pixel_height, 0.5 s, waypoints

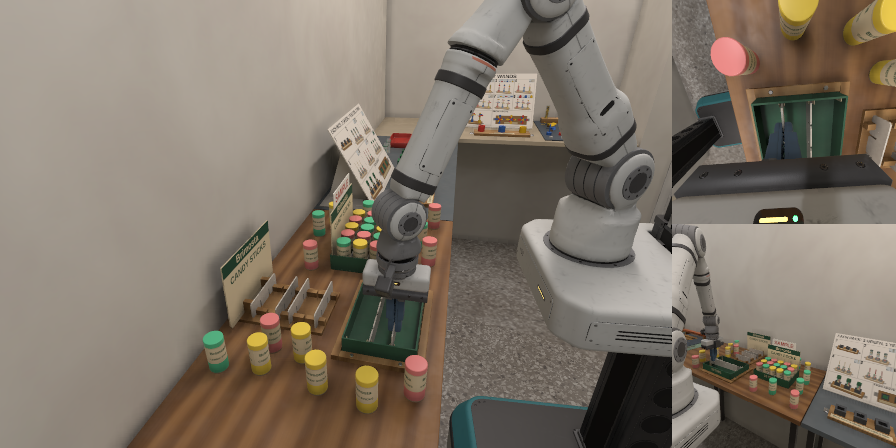R 91 504 581, 0 100 1, -96 0 27, 2. Base. Camera 569, -2 45 89, 100 4 0

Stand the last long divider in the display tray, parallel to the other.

R394332040499500500499 B500500500
